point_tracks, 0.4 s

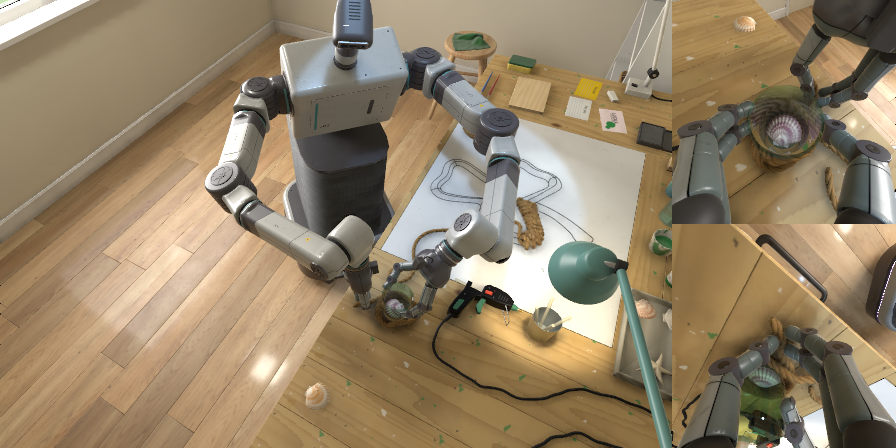R 67 183 1036, 16 65 74, -18 -72 67, 5, tips 0 -14 147, 12 9 148, -12 7 148. L 145 176 990, -64 69 35, -43 -69 58, 66, tips 0 43 145, 12 -39 146, -12 -40 147. Camera 945, -4 -63 -77
0: (356.8, 269.7, 0.947)
1: (363.7, 301.9, 1.028)
2: (361.5, 293.4, 1.045)
3: (0.000, -0.014, 0.147)
4: (0.012, 0.009, 0.148)
5: (-0.012, 0.007, 0.148)
10: (434.0, 264.7, 0.948)
11: (387.9, 284.0, 1.015)
12: (406.6, 313.1, 0.965)
13: (0.000, 0.043, 0.145)
14: (0.012, -0.039, 0.146)
15: (-0.012, -0.040, 0.147)

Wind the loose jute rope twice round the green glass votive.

0: (355.3, 277.4, 0.937)
1: (367.5, 306.8, 1.019)
2: (363.4, 300.8, 1.032)
3: (0.000, -0.005, 0.143)
4: (0.012, 0.002, 0.145)
5: (-0.012, 0.000, 0.145)
10: (434.1, 264.6, 0.948)
11: (389.6, 286.3, 1.011)
12: (405.0, 310.3, 0.969)
13: (0.000, 0.026, 0.143)
14: (0.012, -0.026, 0.145)
15: (-0.012, -0.026, 0.145)
